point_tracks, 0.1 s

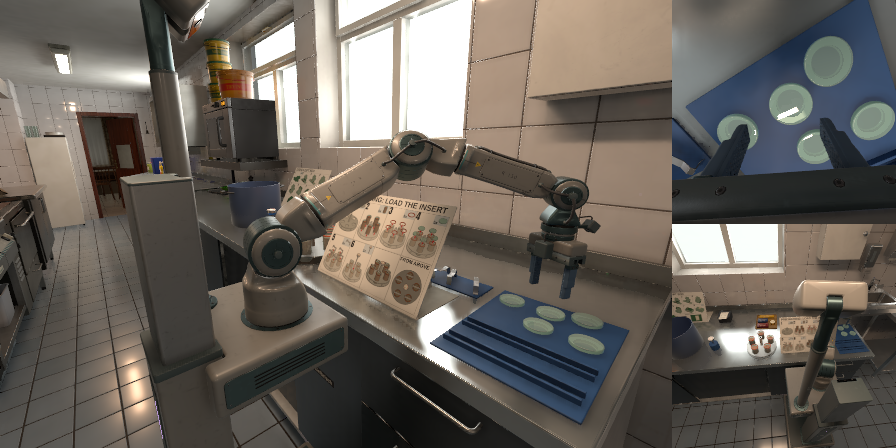R 510 148 752, 1 97 24, 25 23 -94, 72. Base. Camera 429, -3 -97 -25
0: (556.0, 236.8, 0.722)
1: (531.8, 277.2, 0.795)
2: (566.1, 293.3, 0.708)
base: (0.000, 0.000, 0.000)

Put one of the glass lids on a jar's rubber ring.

0: (559.5, 247.1, 0.722)
1: (535.5, 286.4, 0.795)
2: (569.9, 303.8, 0.709)
